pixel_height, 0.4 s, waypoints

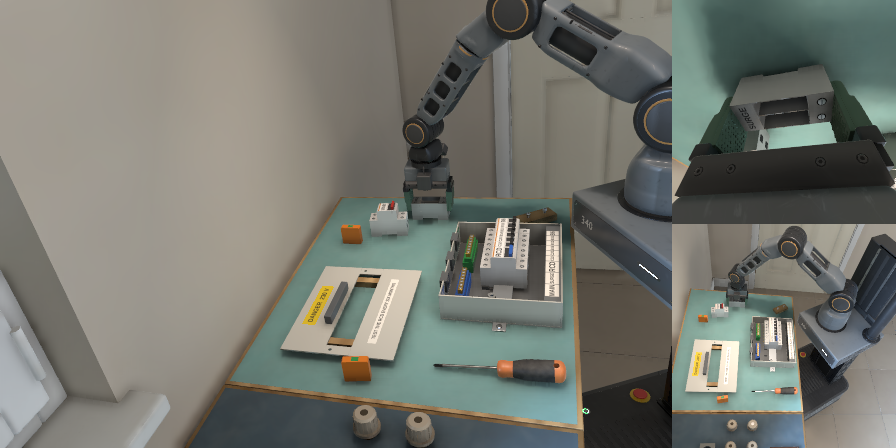R 118 665 1230, 0 100 0, 95 0 -30, 83. Base. Camera 703, -8 49 87, 99 16 0

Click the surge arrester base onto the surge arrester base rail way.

R437196083500507500490
